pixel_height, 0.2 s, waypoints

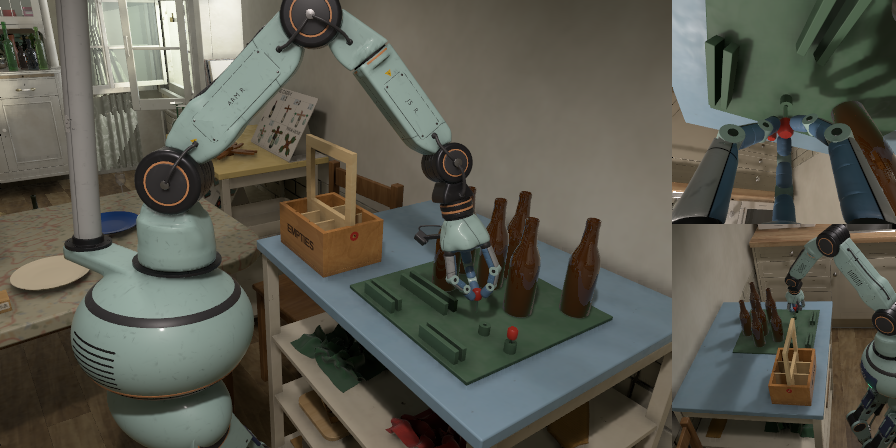R 275 498 855, 27 94 -22, 88 -15 44, 14, tips 0 -13 147, 15 8 147, -13 8 147. Base. Camera 596, 0 39 92, 100 -1 0

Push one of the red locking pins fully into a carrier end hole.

R452274116494488502486t500509496i488493494m511493494
